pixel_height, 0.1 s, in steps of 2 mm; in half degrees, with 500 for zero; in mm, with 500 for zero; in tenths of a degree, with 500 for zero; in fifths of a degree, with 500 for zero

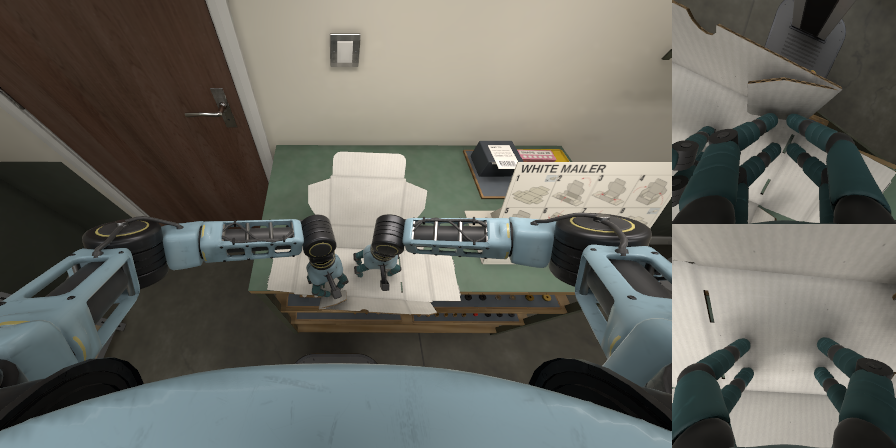R 110 670 269, 0 100 8, -100 0 -3, 69, tips 18 -43 131, 19 42 131, -19 42 131, -19 -43 131. L -21 653 210, 7 99 -14, -93 2 -37, 8, tips 19 10 131, 19 -14 132, -19 -11 131, -19 11 131. Base. Head 0 58. Camera 1538, 0 85 53, 100 0 0

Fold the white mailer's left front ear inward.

R373268430501501500506t501502500i500507500m500500500r500500500 L312282446501487483498t500500500i500503499m500500500r500500501 B500500500 E500500
